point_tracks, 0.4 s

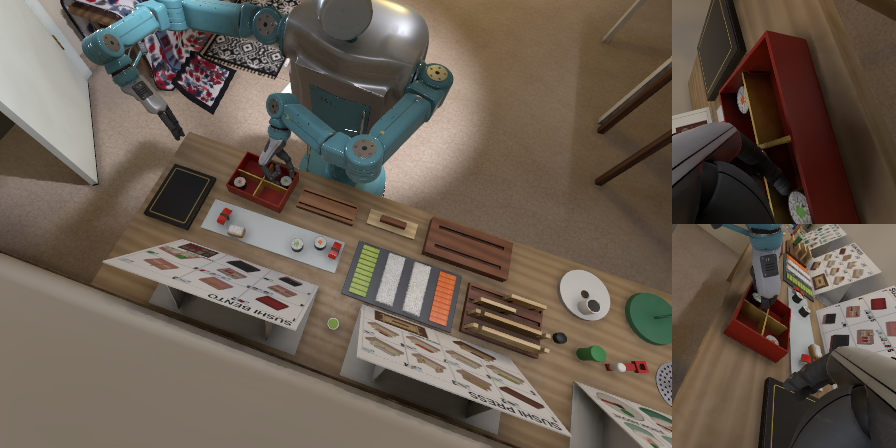R -489 -294 990, -7 38 92, 73 65 -22, 96, tips 15 -12 123, 21 106 124, 4 106 125. L -160 -139 1054, 41 72 56, 89 -45 -7, 21, tips 15 -21 124, 15 -72 125, 6 -43 71. Base. Camera 969, 7 -38 -92
0: (147.6, 90.6, 0.879)
1: (153.6, 109.6, 1.002)
2: (178.5, 133.1, 0.977)
3: (0.015, -0.012, 0.123)
4: (0.021, 0.106, 0.124)
5: (0.004, 0.106, 0.125)
10: (262.4, 144.6, 0.987)
11: (288.8, 174.6, 1.053)
12: (277.0, 180.8, 1.056)
13: (0.015, -0.021, 0.124)
14: (0.015, -0.072, 0.125)
15: (0.006, -0.043, 0.071)
base: (0.000, 0.000, 0.000)

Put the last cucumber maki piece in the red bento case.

0: (147.7, 90.6, 0.879)
1: (153.6, 109.6, 1.002)
2: (178.5, 133.1, 0.977)
10: (262.7, 138.2, 0.964)
11: (290.1, 169.1, 1.029)
12: (277.6, 175.7, 1.032)
13: (0.015, -0.020, 0.124)
15: (0.006, -0.043, 0.073)
